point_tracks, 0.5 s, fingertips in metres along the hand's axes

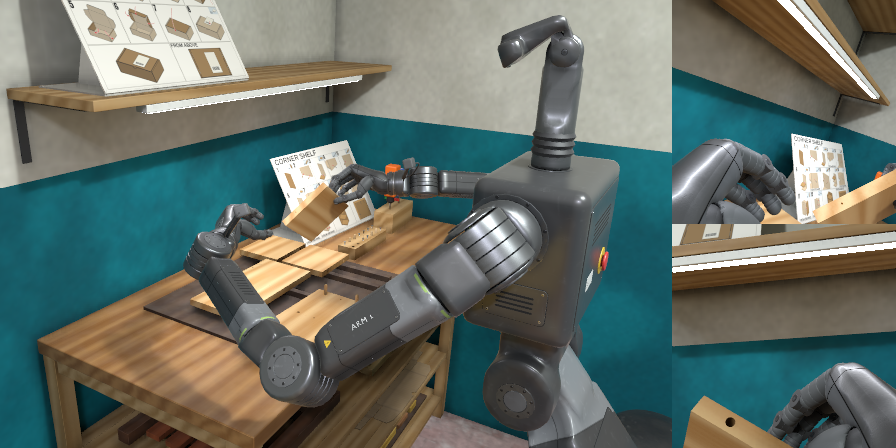R -5 -71 1419, -81 57 -12, -57 -72 40, 11, tips 16 29 123, 22 55 125, 5 55 124, -12 55 120, -27 54 109. L -160 3 1250, 62 12 77, 54 65 -53, 33, tips 15 -23 124, 21 -71 125, 4 -72 125, -13 -72 121, -27 -74 109. Base. Camera 689, 3 -94 -34
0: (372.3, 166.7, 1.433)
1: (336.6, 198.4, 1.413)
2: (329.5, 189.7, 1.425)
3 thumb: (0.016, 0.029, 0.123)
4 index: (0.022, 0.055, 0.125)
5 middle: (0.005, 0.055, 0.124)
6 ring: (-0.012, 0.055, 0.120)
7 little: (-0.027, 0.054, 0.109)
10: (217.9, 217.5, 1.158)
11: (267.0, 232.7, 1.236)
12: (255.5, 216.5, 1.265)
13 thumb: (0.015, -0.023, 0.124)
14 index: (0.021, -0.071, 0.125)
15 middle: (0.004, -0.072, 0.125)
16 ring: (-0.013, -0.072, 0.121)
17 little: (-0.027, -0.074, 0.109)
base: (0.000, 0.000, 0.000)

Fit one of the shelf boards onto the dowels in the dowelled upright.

0: (350.8, 152.1, 1.414)
1: (314.4, 179.4, 1.371)
2: (309.3, 174.5, 1.381)
3 thumb: (0.015, 0.049, 0.117)
4 index: (0.020, 0.041, 0.118)
5 middle: (0.004, 0.052, 0.123)
6 ring: (-0.012, 0.054, 0.120)
7 little: (-0.027, 0.053, 0.109)
10: (205.3, 216.3, 1.181)
11: (258.1, 215.0, 1.255)
12: (243.7, 201.3, 1.282)
17 little: (-0.027, -0.075, 0.109)
